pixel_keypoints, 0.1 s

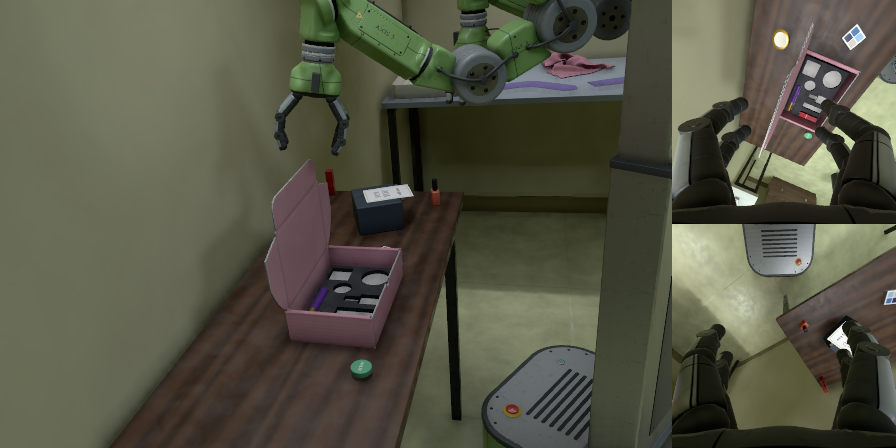R 328 -315 1435, 12 89 44, -72 38 -58, 126, tips 18 -74 147, 18 74 147, -18 74 147, -18 -74 147. L -48 -151 1133, -11 92 37, 99 9 6, 81, tips 19 49 147, 18 -48 147, -18 -49 147, -18 48 147. Base. Camera 673, -12 -89 -44

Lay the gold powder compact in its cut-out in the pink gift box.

L471280513495381505439371520t500500500i500500500m500500500r500500500 B500500500
